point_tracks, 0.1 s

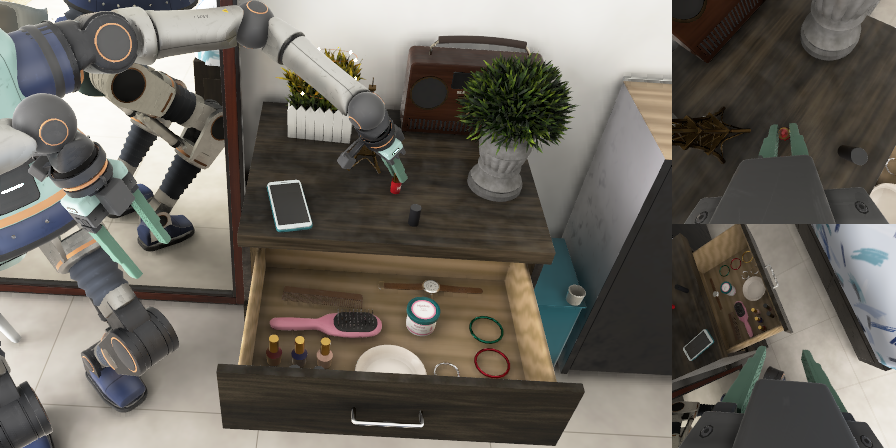R -258 38 913, 32 67 67, -49 72 -49, 52. L 131 -106 1409, 33 44 84, 62 57 -54, 15. Camera 1572, 5 -73 -68
0: (97.3, 189.5, 0.832)
1: (162.4, 231.8, 0.931)
2: (129.3, 271.2, 0.896)
10: (381.6, 141.9, 1.308)
11: (402.7, 177.0, 1.399)
12: (391.5, 168.2, 1.418)

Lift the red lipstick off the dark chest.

0: (98.9, 193.3, 0.837)
1: (165.9, 233.3, 0.935)
2: (134.9, 273.6, 0.900)
10: (382.3, 136.2, 1.298)
11: (403.0, 171.5, 1.390)
12: (392.7, 163.5, 1.407)
